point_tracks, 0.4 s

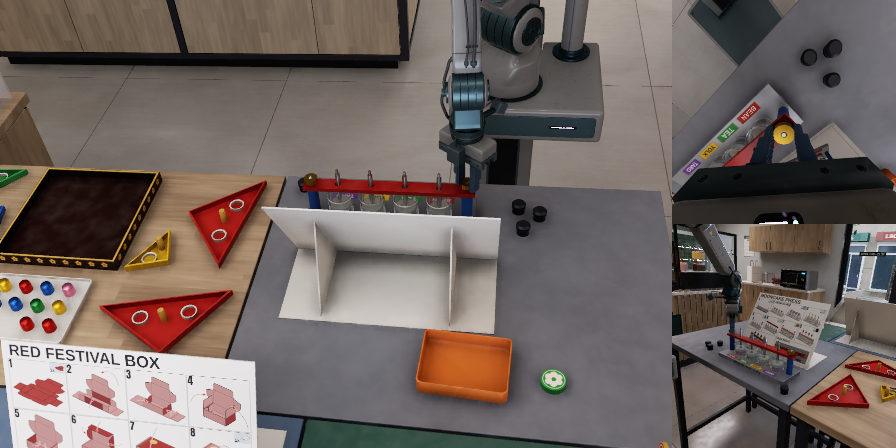R 270 -86 1609, 11 72 69, 67 45 -59, 27. Base. Camera 1202, -10 -71 -69
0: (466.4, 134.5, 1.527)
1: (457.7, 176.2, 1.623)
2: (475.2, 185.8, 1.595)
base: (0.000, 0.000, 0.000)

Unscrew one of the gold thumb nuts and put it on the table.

0: (466.9, 133.5, 1.524)
1: (462.8, 177.8, 1.613)
2: (470.3, 182.0, 1.601)
